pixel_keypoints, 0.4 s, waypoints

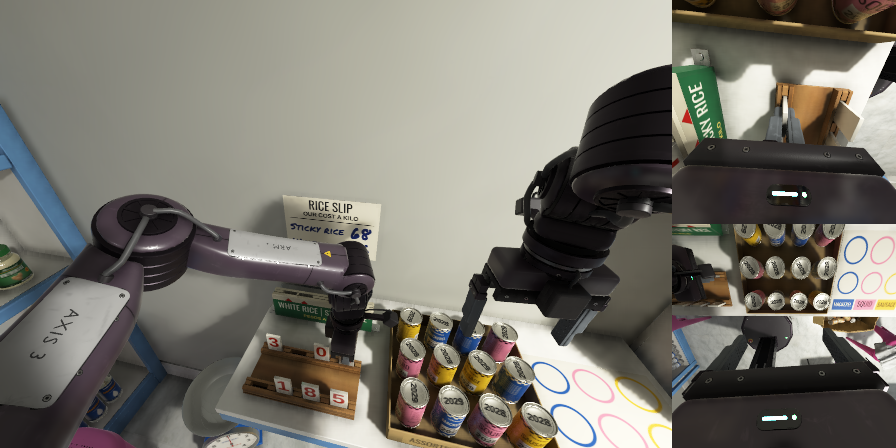R 241 143 349, 0 85 52, 99 6 -10, 110. L 24 306 599, 0 85 52, -21 51 -83, 5. Base. Camera 623, 0 -85 -52

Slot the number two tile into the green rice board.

R714553499626649500727663500 L506608462505669470507659461 B500500500
